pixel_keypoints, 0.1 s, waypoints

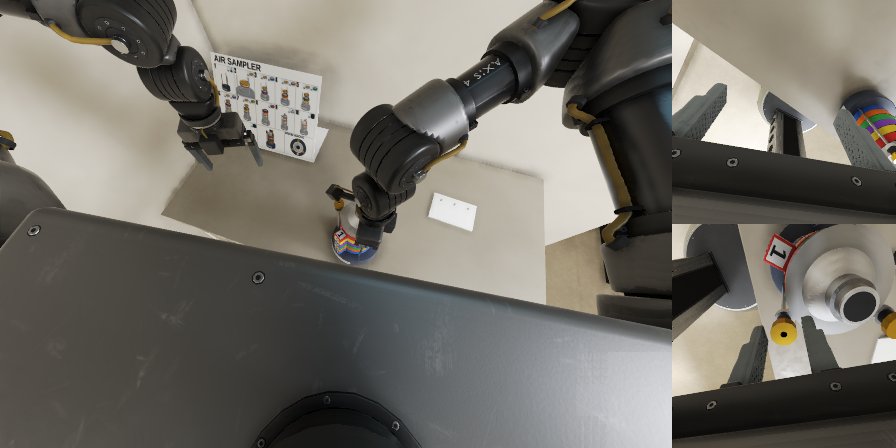R 72 27 533, 0 39 92, 25 -89 38, 36. L -245 -147 536, 0 40 92, 99 -9 4, 110. Base. Camera 751, 0 -40 -92

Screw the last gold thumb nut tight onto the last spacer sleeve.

R537481499536530500523501498 L371346500425404500370410499 B500500500
